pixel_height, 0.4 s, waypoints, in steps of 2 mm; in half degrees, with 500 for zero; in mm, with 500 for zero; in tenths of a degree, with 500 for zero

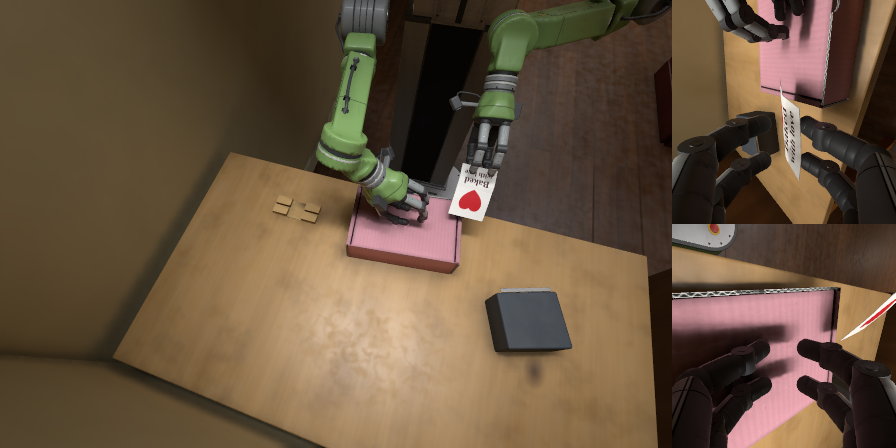R 132 662 342, 60 79 -13, 77 -62 -16, 22, tips 18 -19 147, 18 19 146, -18 19 147, -18 -20 147. L 272 593 410, -16 64 -75, 14 76 63, 22, tips 18 19 147, 18 -19 147, -18 -19 147, -18 22 147. Base. Camera 1561, -6 90 43, 100 6 0

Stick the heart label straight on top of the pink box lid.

R410208456500500500501t500499500i500500500m500500500r500500500 L480167484500500500501t500500500i500500501m500500500r500497500 B500500500
